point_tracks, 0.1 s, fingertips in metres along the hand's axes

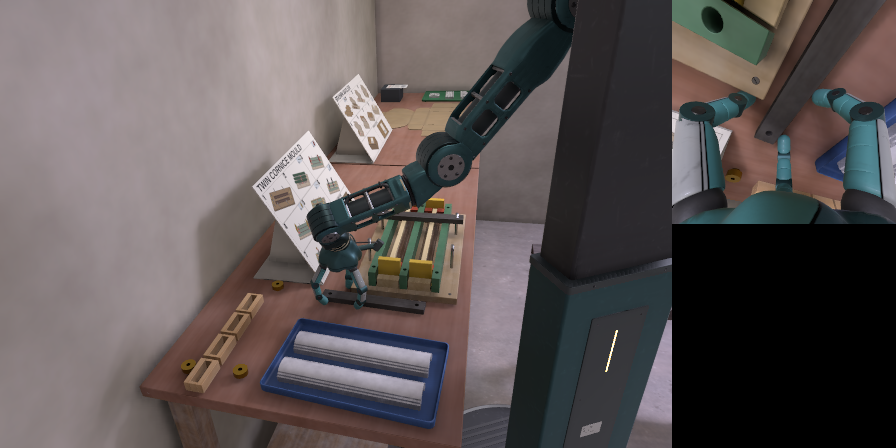R 18 168 1131, 8 88 47, -30 47 -83, 75, tips 0 -46 153, 40 23 152, -40 23 153. Base. Camera 701, -8 -88 -47
0: (338.8, 250.9, 1.074)
1: (348.1, 282.3, 1.170)
2: (336.6, 306.4, 1.091)
3 thumb: (0.000, -0.046, 0.153)
4 index: (0.040, 0.023, 0.152)
5 middle: (-0.040, 0.023, 0.153)
base: (0.000, 0.000, 0.000)

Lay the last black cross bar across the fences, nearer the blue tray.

0: (338.9, 250.8, 1.074)
1: (348.0, 282.7, 1.169)
2: (336.9, 305.9, 1.093)
3 thumb: (0.000, -0.037, 0.153)
4 index: (0.035, 0.021, 0.152)
5 middle: (-0.035, 0.020, 0.153)
